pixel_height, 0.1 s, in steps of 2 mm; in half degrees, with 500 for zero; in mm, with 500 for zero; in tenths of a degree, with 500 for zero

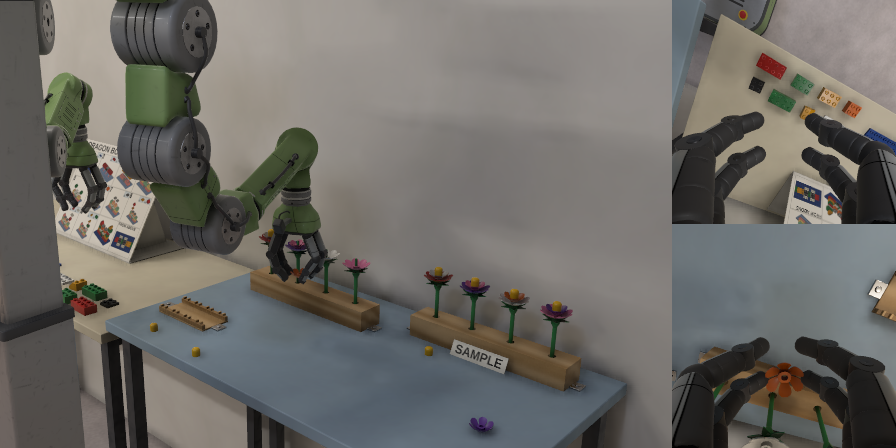R -73 550 1476, 0 100 0, -94 0 35, 22, tips 18 -20 146, 18 18 145, -18 24 147, -18 -24 147. L -584 477 1717, 0 100 0, -96 0 28, 36, tips 18 26 147, 18 -26 147, -18 -25 147, -18 26 147. Base. Camera 1453, 0 29 96, 100 -1 0

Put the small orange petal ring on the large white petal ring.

R309249470500493500501t500500500i500500501m500494499r500506499 L079203488t500500501i500500500m500500500r500500500 B500500500
